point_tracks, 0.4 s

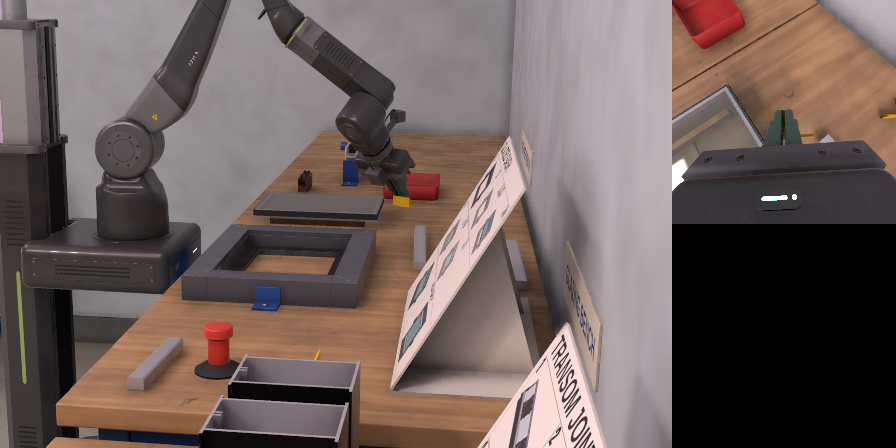R 136 -63 2114, 40 62 67, 78 15 -61, 4. Base. Camera 495, 1 -97 -23
0: (378.8, 154.1, 2.033)
1: (395.7, 191.9, 2.121)
2: (405.1, 193.4, 2.106)
base: (0.000, 0.000, 0.000)

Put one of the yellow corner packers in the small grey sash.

0: (363.6, 148.0, 2.014)
1: (393.3, 185.6, 2.087)
2: (399.3, 187.2, 2.071)
